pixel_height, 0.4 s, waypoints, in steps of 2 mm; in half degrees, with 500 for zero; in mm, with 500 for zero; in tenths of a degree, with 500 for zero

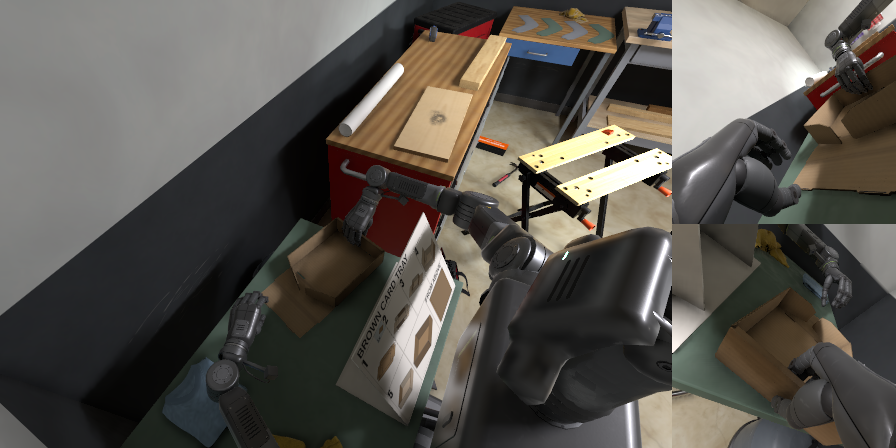R 59 861 657, -6 99 -9, -60 -11 -79, 4, tips 16 39 124, 20 59 125, 4 57 124, -12 56 121, -27 58 108. L -224 828 397, 9 74 66, -9 67 -74, 32, tips 15 -23 125, 21 -70 125, 4 -71 125, -12 -71 122, -27 -73 109. Base. Camera 1689, -2 76 65, 100 2 0

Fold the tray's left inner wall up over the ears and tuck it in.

R359240413496500504496t499514495i500488495m501493497r499499499l500500500 L262308431500500500501t500500500i500500500m500500500r500499500l500499500
